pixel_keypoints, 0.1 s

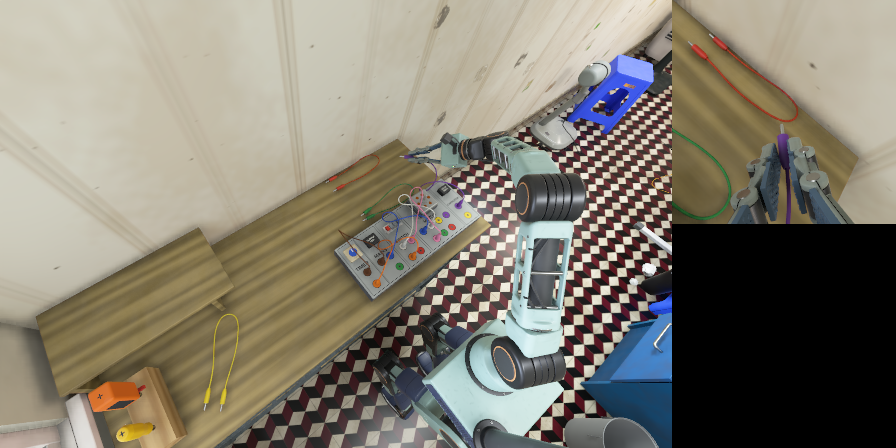R 278 -239 1082, -65 -6 76, 7 -100 -2, 11. Base. Camera 952, 4 -47 -88

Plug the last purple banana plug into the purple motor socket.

R616391467584404472583395469 B500500500
